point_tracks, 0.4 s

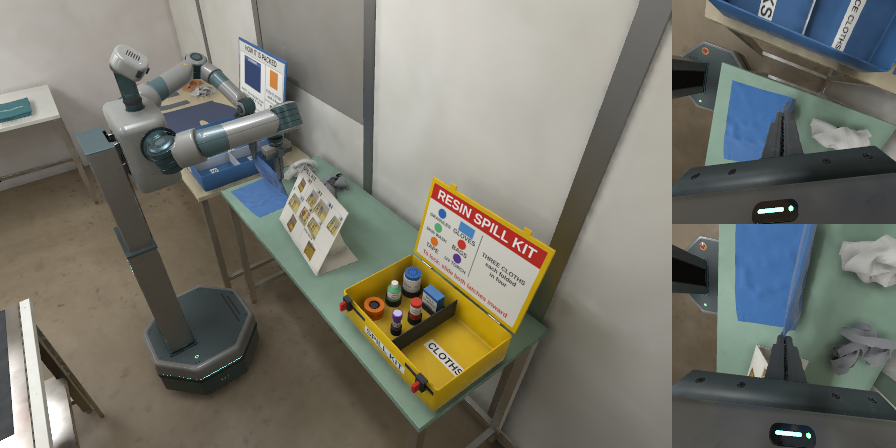R -258 -224 1992, 4 78 63, 80 -40 45, 3. L -411 -349 2167, 3 77 63, 47 -57 67, 3. Base. Camera 2094, -4 -78 -63
0: (276.3, 152.1, 1.917)
1: (277.4, 175.7, 1.987)
2: (281.5, 174.0, 1.997)
10: (250.0, 132.4, 2.091)
11: (255.1, 152.9, 2.175)
12: (252.5, 155.0, 2.160)
base: (0.000, 0.000, 0.000)

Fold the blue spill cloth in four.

0: (270.1, 161.2, 1.920)
1: (271.3, 184.4, 1.990)
2: (275.8, 182.5, 2.002)
10: (244.0, 140.6, 2.092)
11: (249.4, 160.9, 2.174)
12: (246.6, 162.7, 2.162)
